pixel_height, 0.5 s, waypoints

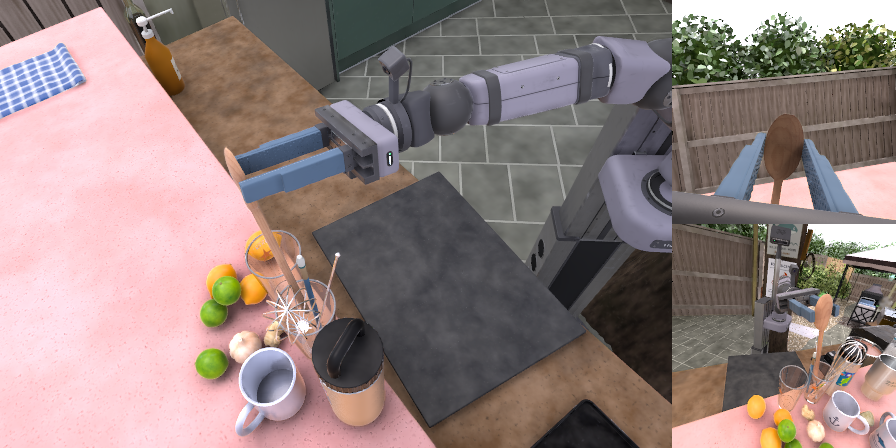R -139 371 335, -89 -9 -45, -46 25 85, 47. Camera 928, -8 81 58, 100 10 0

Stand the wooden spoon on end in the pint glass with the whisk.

R258215496501498495490
